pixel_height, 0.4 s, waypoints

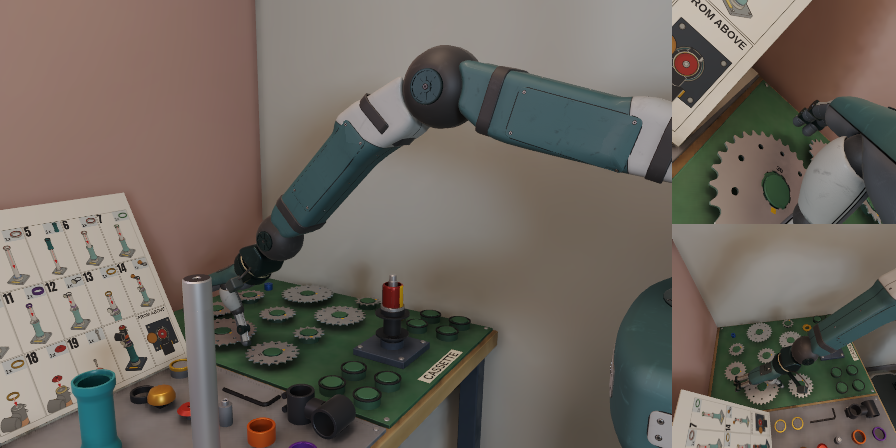R -218 384 932, -14 98 10, -79 -17 59, 96, tips 15 -28 114, 21 122 114, 4 122 115. Base. Camera 405, 0 20 98, 100 1 0

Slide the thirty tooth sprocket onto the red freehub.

R218326021500501500500t500500500i500500500m500500500
